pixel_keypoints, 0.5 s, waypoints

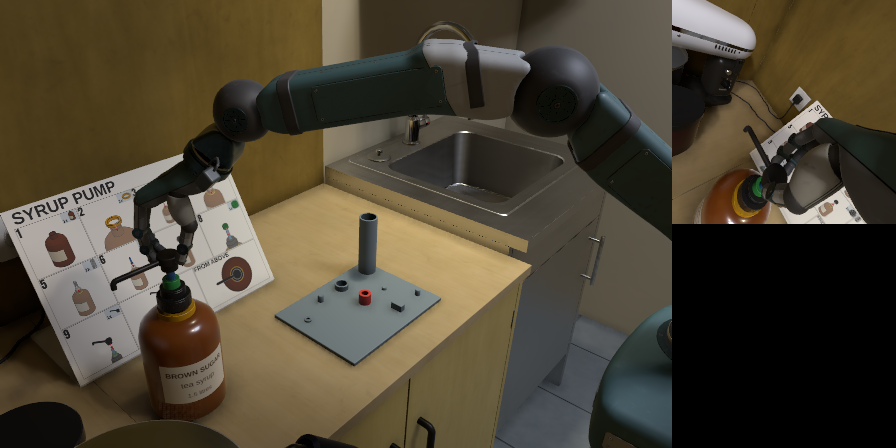R -234 39 836, -4 92 40, -96 -15 25, 22, tips 18 26 124, 25 64 126, 6 62 125. Camera 1500, 0 -88 -48

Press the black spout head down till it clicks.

R332414514340543502323536502t500508499i498496498m500497498
